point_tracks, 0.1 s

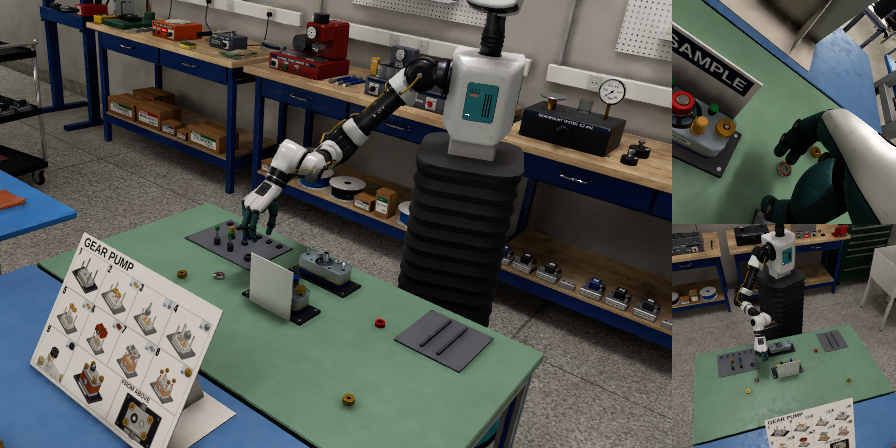R -200 25 1704, -10 90 43, -67 26 -69, 41, tips 15 19 124, 24 75 126, 6 75 126, -10 40 66, -21 39 59. Base. Camera 905, 9 -90 -43
0: (261.9, 191.2, 1.653)
1: (268.2, 229.5, 1.725)
2: (251.0, 235.7, 1.683)
3: (0.015, 0.019, 0.124)
4: (0.024, 0.075, 0.126)
5: (0.006, 0.075, 0.126)
6: (-0.010, 0.040, 0.066)
7: (-0.021, 0.039, 0.059)
base: (0.000, 0.000, 0.000)

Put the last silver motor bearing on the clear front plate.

0: (236.9, 200.4, 1.656)
1: (244.2, 238.5, 1.728)
2: (226.1, 244.6, 1.686)
